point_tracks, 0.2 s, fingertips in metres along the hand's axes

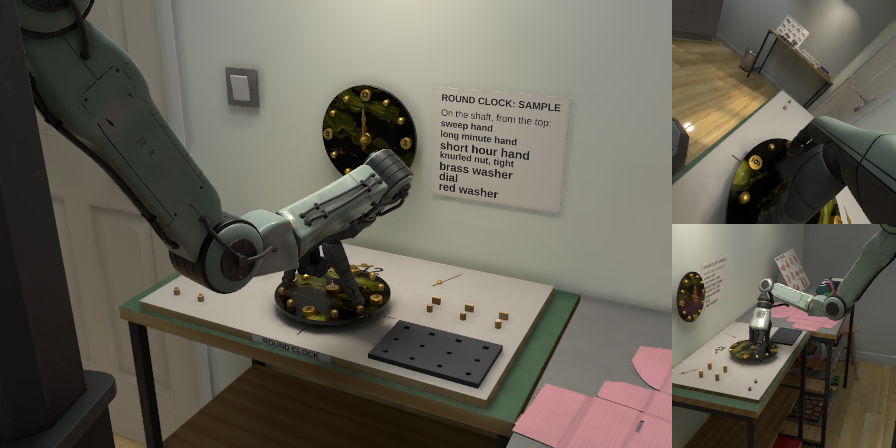R -29 121 1304, 3 92 39, -89 -15 43, 89, tips 17 -17 146, 16 130 146, 8 52 90, -13 48 80. Base. Camera 1517, -2 -93 -38
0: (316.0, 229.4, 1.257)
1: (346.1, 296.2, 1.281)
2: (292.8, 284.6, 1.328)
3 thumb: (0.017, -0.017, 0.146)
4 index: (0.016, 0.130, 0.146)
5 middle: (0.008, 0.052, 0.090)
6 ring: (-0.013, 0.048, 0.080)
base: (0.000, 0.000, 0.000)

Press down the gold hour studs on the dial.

0: (314.6, 240.0, 1.269)
1: (339.2, 305.2, 1.295)
2: (296.7, 296.1, 1.333)
3 thumb: (0.020, -0.011, 0.148)
4 index: (0.021, 0.122, 0.149)
5 middle: (0.008, 0.052, 0.089)
